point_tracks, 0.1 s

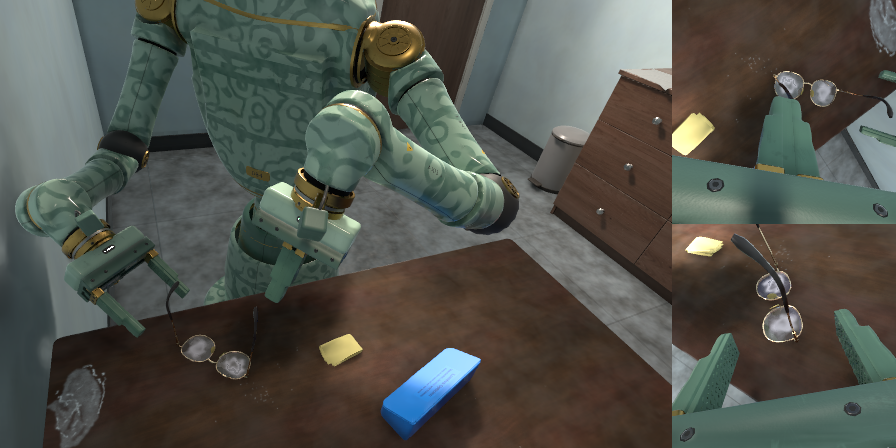R -260 122 613, 72 70 3, -45 50 -74, 76. L -73 81 515, -42 84 35, -87 -48 11, 0. Camera 1315, 12 -79 -61
0: (98.3, 249.6, 0.610)
1: (181.9, 286.4, 0.649)
2: (131.7, 328.8, 0.578)
10: (315.0, 205.4, 0.473)
11: (269.2, 284.5, 0.516)
12: (283.1, 292.5, 0.514)

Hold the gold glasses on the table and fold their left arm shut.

0: (107.1, 256.9, 0.613)
1: (189.7, 293.1, 0.652)
2: (140.7, 336.1, 0.582)
10: (315.0, 205.5, 0.474)
11: (269.3, 284.6, 0.516)
12: (283.2, 292.6, 0.514)
